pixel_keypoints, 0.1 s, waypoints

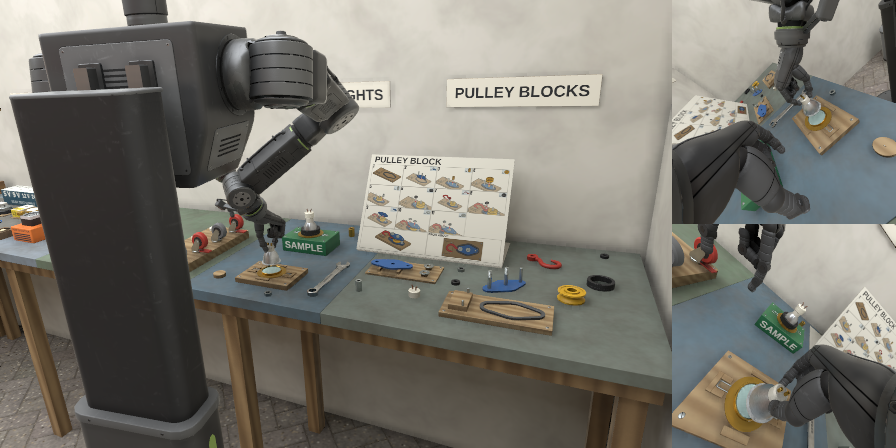R -173 59 1264, 5 95 32, 56 -29 78, 9, tips 12 25 104, 13 55 105, 5 38 54, -8 35 48, -18 35 44. L -269 -26 1389, 5 95 32, -90 -9 43, 40, tips 13 -4 105, 13 -75 106, 5 -37 62, -9 -34 55, -18 -33 50. Base. Camera 543, -5 -95 -32

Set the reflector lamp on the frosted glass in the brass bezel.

R428473511430540514435536508t500506499i501494499m500500500r500500500l500499500 L402424500399484499414486502t499500500i500500500m500500500r500500500l500499499 B500500500
